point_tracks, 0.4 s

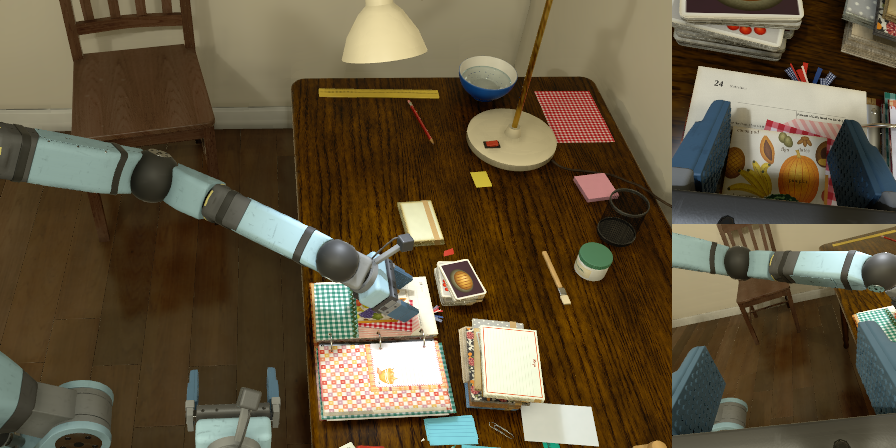R -142 220 1038, -11 -67 73, 99 0 14, 94. L 131 140 1437, 74 42 52, 7 72 -69, 70. Camera 1169, 5 -69 -72
0: (232.8, 461.2, 0.950)
1: (190.1, 384.0, 1.030)
2: (273.4, 381.2, 1.046)
10: (357.9, 271.5, 1.375)
11: (406.8, 314.8, 1.406)
12: (400.5, 277.9, 1.468)

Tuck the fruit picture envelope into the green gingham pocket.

0: (232.9, 461.3, 0.950)
1: (190.1, 384.1, 1.029)
2: (273.4, 381.2, 1.046)
10: (355.9, 271.7, 1.375)
11: (404.6, 314.2, 1.408)
12: (398.8, 278.9, 1.467)
